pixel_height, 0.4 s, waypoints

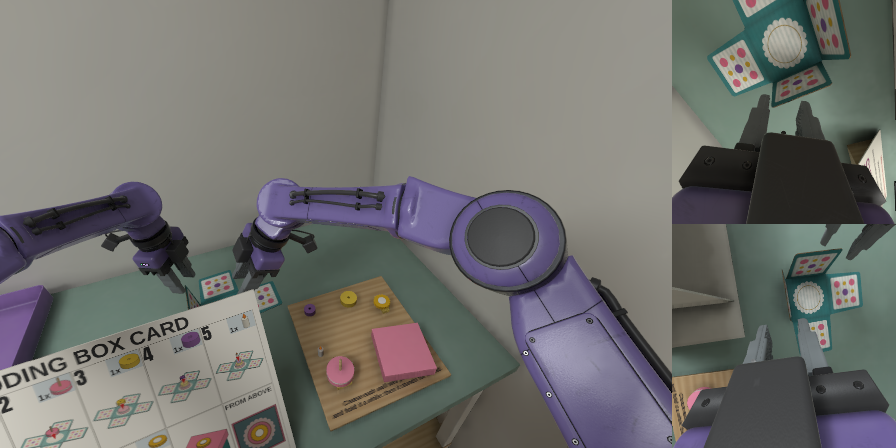R -187 467 422, -49 87 -3, -44 -21 87, 34. L -344 516 471, 10 99 6, -15 8 -98, 34. Base. Camera 640, 0 60 80, 100 0 0

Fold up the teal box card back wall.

R242281173500500500500 L177278125507555495500 B500500500
